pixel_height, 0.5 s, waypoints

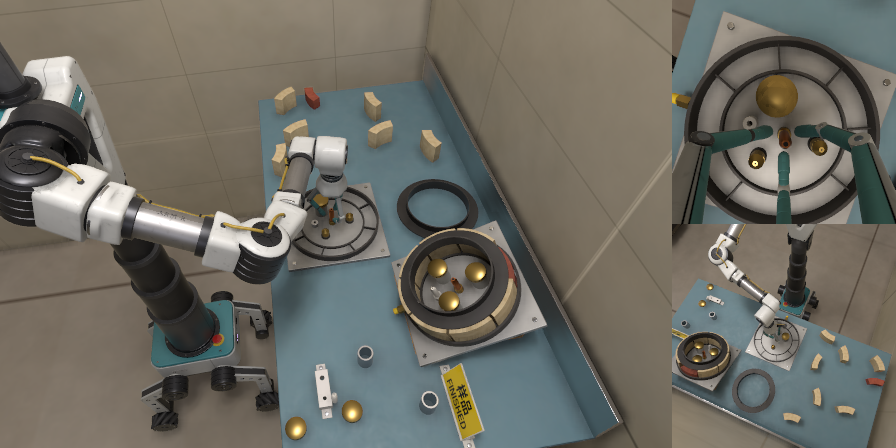R -53 1024 859, -5 98 17, 100 6 -4, 32, tips 0 -23 200, 19 11 200, -19 11 200. Base. Camera 1086, -3 78 62, 100 4 0

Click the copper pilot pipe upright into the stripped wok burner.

R330211065481491493501t500500500i500501500m500500500 B500500500
